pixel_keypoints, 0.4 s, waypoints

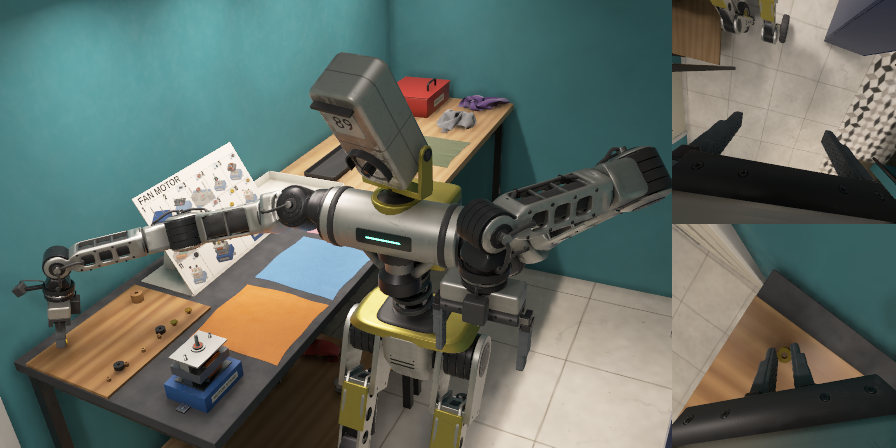R -654 275 1558, -13 91 40, -35 -42 84, 19. L 213 186 967, 7 88 47, 88 17 -44, 110. Base. Camera 970, -7 -88 -47

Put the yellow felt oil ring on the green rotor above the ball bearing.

R224578481226649483226638480 L645585500 B500500500
